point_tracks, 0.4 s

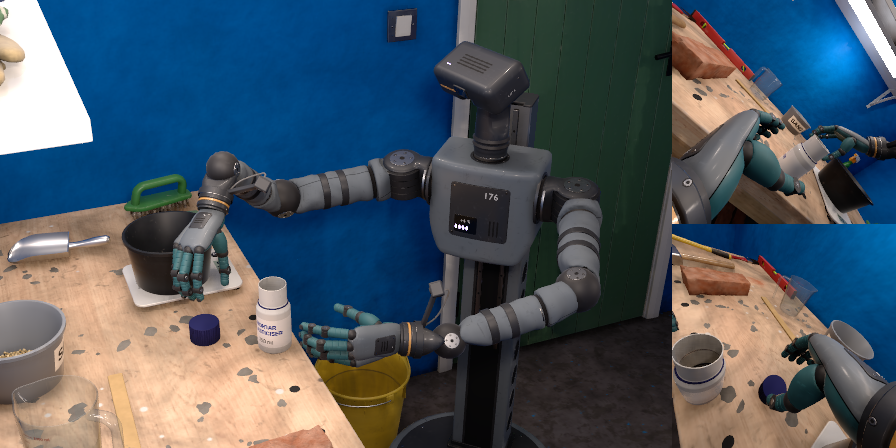R -227 112 1673, 12 96 26, -50 28 -82, 65, tips 15 10 125, 21 89 126, 4 90 125, -12 92 121, -28 93 108. L -21 167 1616, -82 -28 49, 56 -29 77, 88, tips 15 5 124, 21 -99 125, 4 -99 126, -13 -98 122, -27 -96 106. Camera 1868, 0 -89 -47
0: (200.0, 221.4, 1.642)
1: (224.6, 276.8, 1.707)
2: (195.9, 292.6, 1.638)
3: (0.015, 0.010, 0.125)
4: (0.021, 0.089, 0.126)
5: (0.004, 0.090, 0.125)
6: (-0.012, 0.092, 0.121)
7: (-0.028, 0.093, 0.108)
10: (381.0, 341.3, 1.557)
11: (340.2, 306.9, 1.658)
12: (305.0, 330.0, 1.575)
13: (0.015, 0.005, 0.124)
14: (0.021, -0.099, 0.125)
15: (0.004, -0.099, 0.126)
16: (-0.013, -0.098, 0.122)
17: (-0.027, -0.096, 0.106)

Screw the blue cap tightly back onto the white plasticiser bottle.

0: (196.3, 241.8, 1.630)
1: (214.7, 287.1, 1.723)
2: (188.3, 312.3, 1.647)
3: (0.015, 0.003, 0.125)
4: (0.021, 0.092, 0.126)
5: (0.004, 0.092, 0.125)
10: (357.1, 341.8, 1.573)
11: (318.1, 307.8, 1.674)
12: (282.1, 330.6, 1.590)
15: (0.004, -0.098, 0.125)
16: (-0.012, -0.099, 0.122)
17: (-0.028, -0.099, 0.105)
